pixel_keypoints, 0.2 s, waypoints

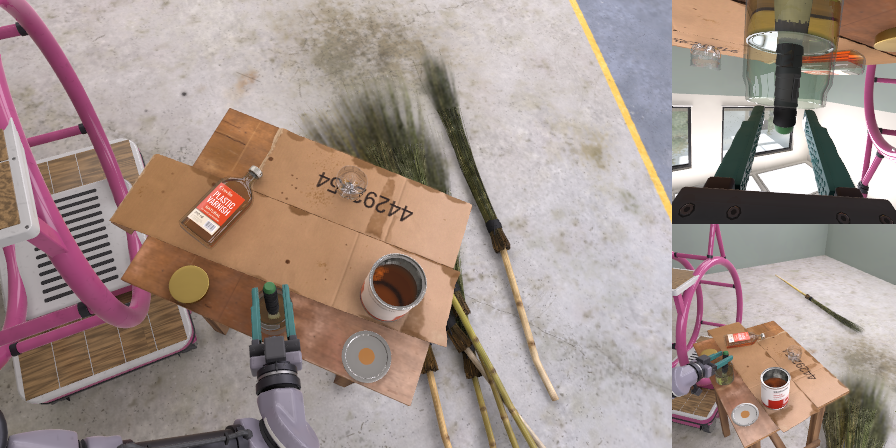R -116 124 794, -16 -79 60, -99 9 -14, 42. Camera 1624, 10 -39 -92

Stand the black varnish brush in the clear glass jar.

R441715474454611477416618476
